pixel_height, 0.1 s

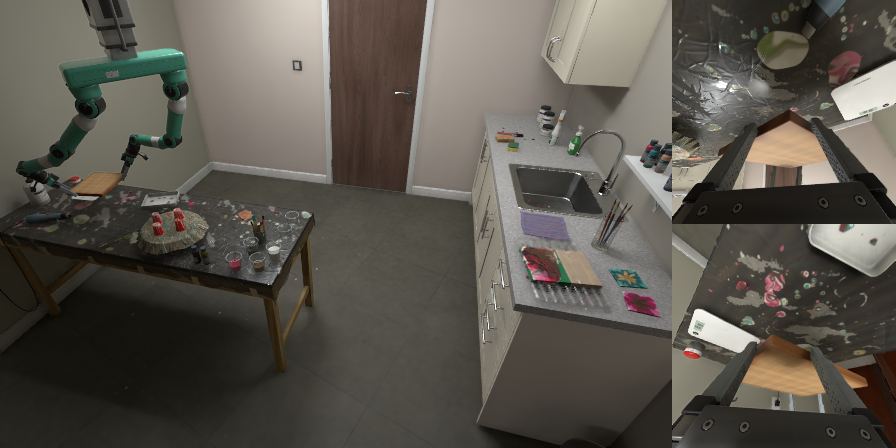R -1301 1049 1980, -51 82 -25, 45 1 -89, 79. L -1493 1045 1784, 38 82 42, -73 -1 68, 80. Base. Camera 1225, -1 58 81, 100 1 0

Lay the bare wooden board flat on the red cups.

R120175179498500503498 L072191180502499497497 B482487545
